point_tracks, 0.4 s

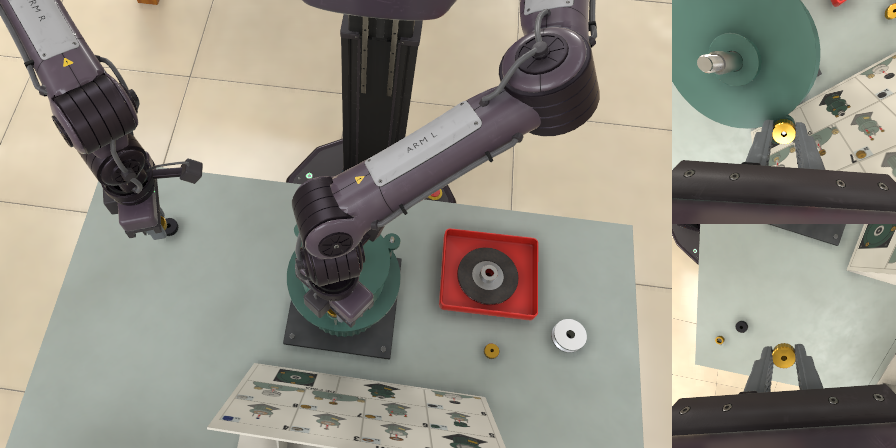R -277 -1 996, 2 43 90, 19 89 -42, 24. L -1 127 989, 2 43 90, 72 63 -31, 24. Base. Camera 1178, -2 -43 -90
0: (132.3, 184.9, 0.888)
1: (154.9, 209.7, 1.005)
2: (157.1, 234.9, 0.987)
10: (332.7, 278.7, 0.881)
11: (344.6, 315.4, 0.983)
12: (324.0, 296.3, 0.996)
base: (0.000, 0.000, 0.000)

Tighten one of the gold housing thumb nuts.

0: (131.9, 184.8, 0.888)
1: (154.8, 212.9, 1.003)
2: (156.4, 231.4, 0.989)
10: (332.3, 278.4, 0.881)
11: (332.9, 315.7, 0.982)
12: (335.2, 295.1, 0.996)
